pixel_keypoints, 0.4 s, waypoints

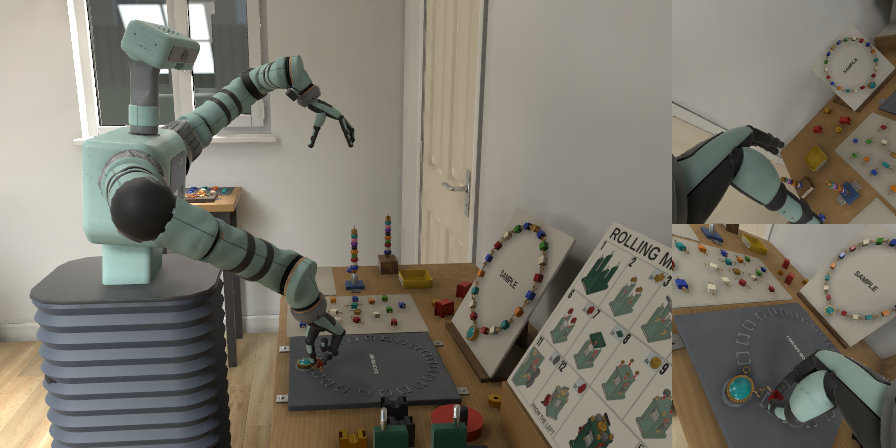R -31 256 1137, -23 93 30, 91 9 41, 3, tips 13 29 104, 14 51 105, 6 37 55. L -13 -203 1519, 1 97 24, -100 3 -7, 81, tips 13 10 103, 18 -89 104, 3 -90 105. Base. Camera 567, -1 -97 -24

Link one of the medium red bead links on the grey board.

R497622501479706502487706500t501508498i501493497m500501499 L494307500 B500500500
